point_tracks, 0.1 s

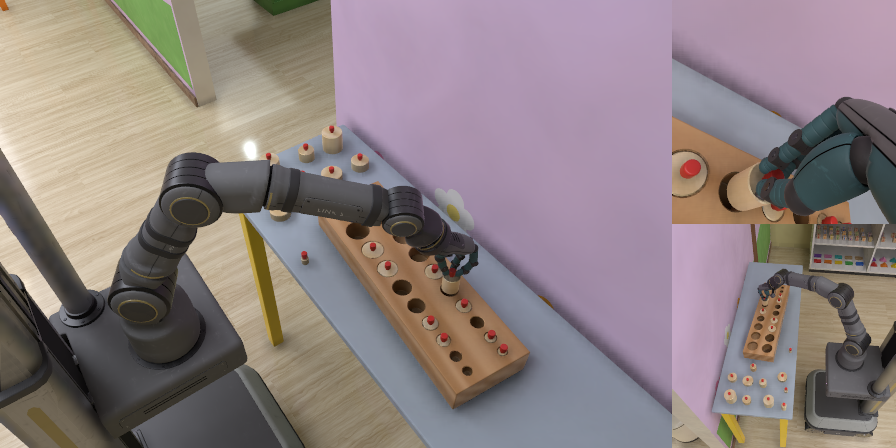R 211 82 1025, 4 67 74, 99 -15 8, 5, tips 13 27 105, 20 43 106, 5 48 105. Base. Camera 939, -4 -68 -74
0: (460.2, 224.0, 0.936)
1: (445.1, 269.6, 1.024)
2: (458.7, 267.5, 1.026)
3: (0.013, 0.027, 0.105)
4: (0.020, 0.043, 0.106)
5: (0.005, 0.048, 0.105)
base: (0.000, 0.000, 0.000)

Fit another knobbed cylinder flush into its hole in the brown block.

0: (462.4, 227.4, 0.940)
1: (446.6, 271.1, 1.030)
2: (457.2, 269.6, 1.032)
3: (0.015, 0.033, 0.104)
5: (0.005, 0.046, 0.104)
